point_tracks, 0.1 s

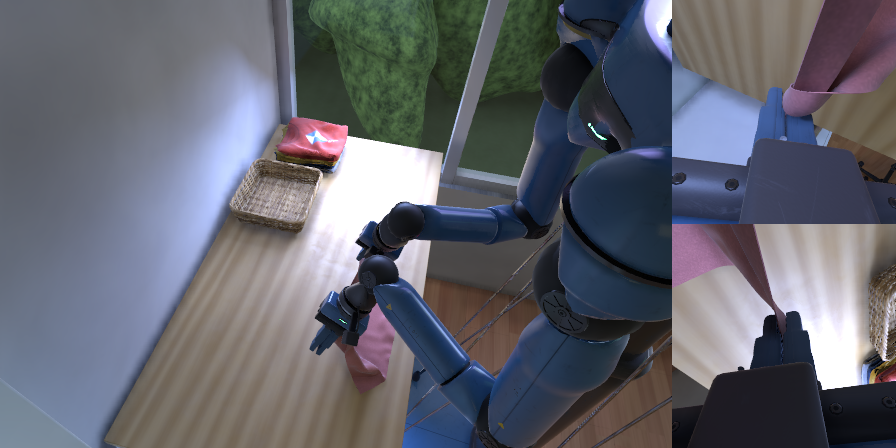R 69 79 1104, -32 38 87, -83 -56 -6, 6. L -36 254 947, -52 71 47, 83 56 7, 5. Base. Camera 1036, 3 -66 -75
0: (383.6, 238.2, 1.000)
1: (367.7, 258.4, 1.105)
2: (359.0, 252.5, 1.103)
10: (348.0, 308.2, 0.890)
11: (322.6, 347.0, 0.948)
12: (312.7, 340.6, 0.946)
base: (0.000, 0.000, 0.000)

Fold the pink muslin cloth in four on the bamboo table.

0: (381.0, 238.1, 1.003)
1: (364.9, 258.0, 1.108)
2: (358.1, 253.6, 1.107)
10: (345.3, 308.8, 0.892)
11: (320.0, 347.1, 0.950)
12: (311.9, 342.0, 0.949)
